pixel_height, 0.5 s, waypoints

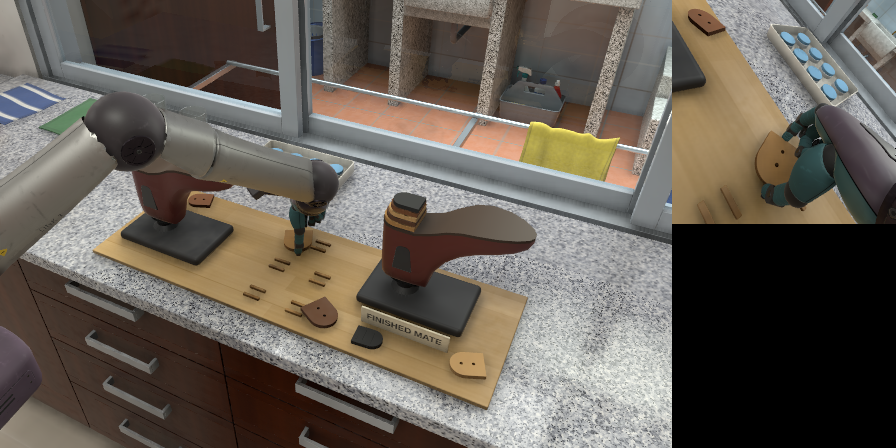R -78 762 950, -10 99 0, -8 0 100, 42, tips 15 5 124, 15 81 125, 6 43 72, -10 40 64, -21 39 58. Base. Camera 785, 0 61 79, 100 0 0

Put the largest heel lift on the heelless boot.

R295222050500500500485t500506500i500496500m500500497r500501497l500501497 B500500500
